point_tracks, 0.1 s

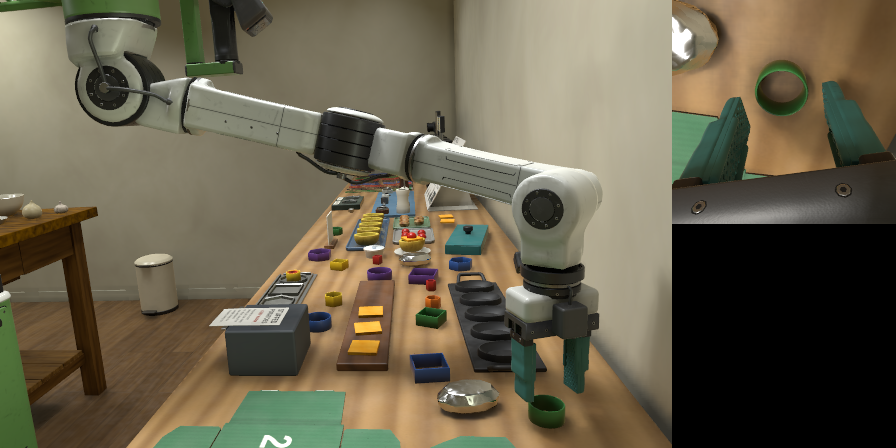R 261 195 660, 6 98 20, 98 -10 20, 57. Base. Camera 386, -6 -98 -20
0: (550.5, 289.2, 0.636)
1: (519.9, 387.6, 0.652)
2: (576.2, 377.8, 0.667)
base: (0.000, 0.000, 0.000)

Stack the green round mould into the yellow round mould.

0: (550.0, 288.8, 0.637)
1: (519.8, 387.2, 0.653)
2: (576.0, 377.2, 0.668)
